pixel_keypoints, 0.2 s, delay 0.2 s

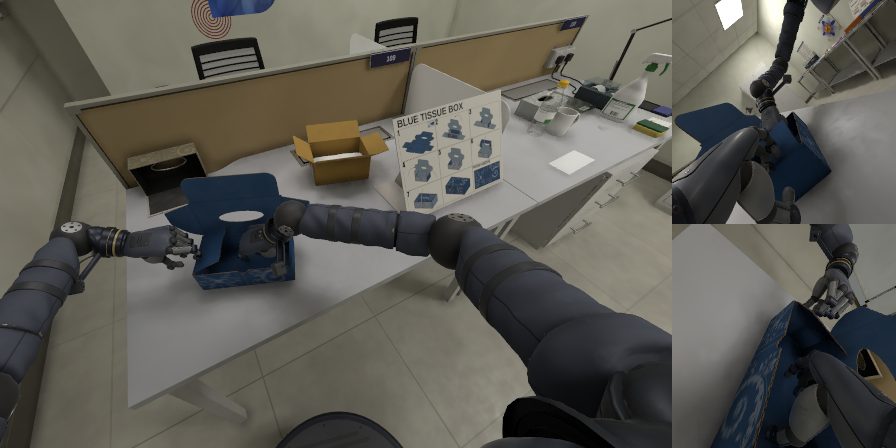R -195 95 713, 0 49 87, -100 -3 1, 48, tips 11 4 124, 14 90 126, 7 44 73, -10 40 65, -21 39 58. L -348 92 653, 48 44 76, -87 36 34, 28, tips 16 -16 107, 17 -75 106, 6 -44 74, -9 -40 66, -21 -39 59. Base. Head -12 48. Camera 607, 0 -67 -74

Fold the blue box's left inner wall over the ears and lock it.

R416527519443556515414556516t504498500i501503500m500500500r500500500l501500499 L327520501360557505379548511t500500500i499497503m500500499r500500500l500500499 B500500500 E499500
